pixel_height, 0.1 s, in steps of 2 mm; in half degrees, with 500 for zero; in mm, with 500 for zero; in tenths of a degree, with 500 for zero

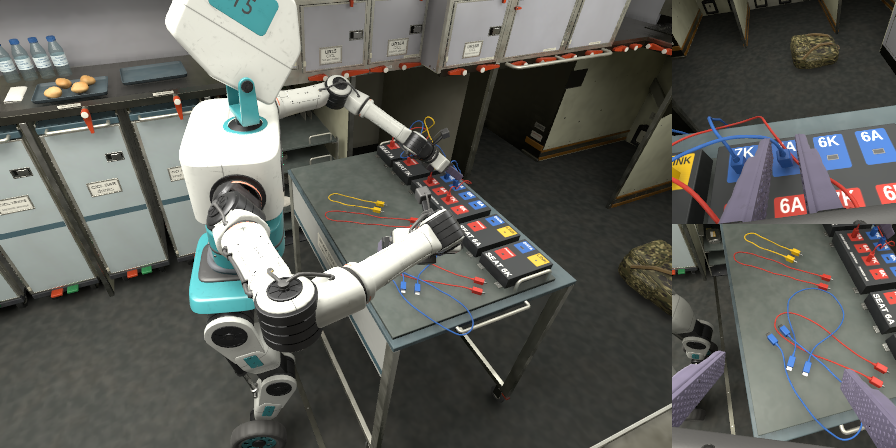R 182 660 692, -2 78 63, 100 0 3, 128. L 444 812 1254, 70 64 30, 39 0 -92, 26. Base. Camera 1728, 1 64 77, 100 -1 0

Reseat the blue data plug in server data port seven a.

R410250534 L454177449500500500504 B500500500
